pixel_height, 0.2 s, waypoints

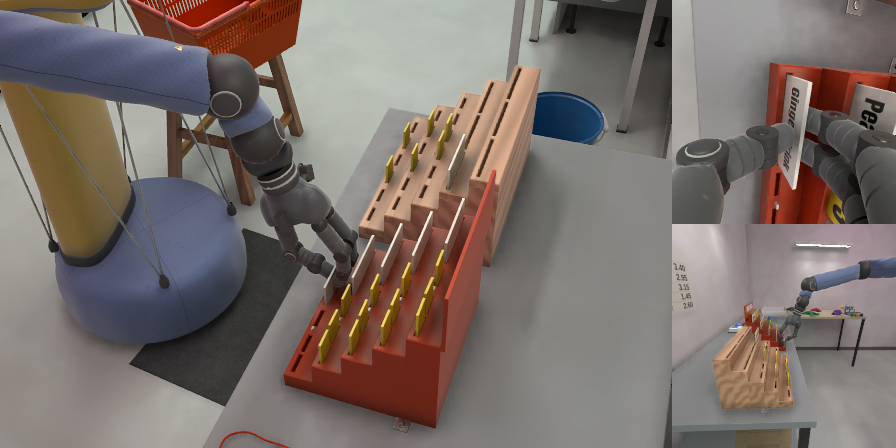R -54 998 941, 35 93 -13, 88 -37 -29, 0, tips 0 -1 173, 15 19 180, -15 18 180. Base. Camera 1054, -3 69 72, 100 4 0

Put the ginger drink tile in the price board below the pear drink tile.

R328269056500500500515t500487505i500507500m500507500 B500500500
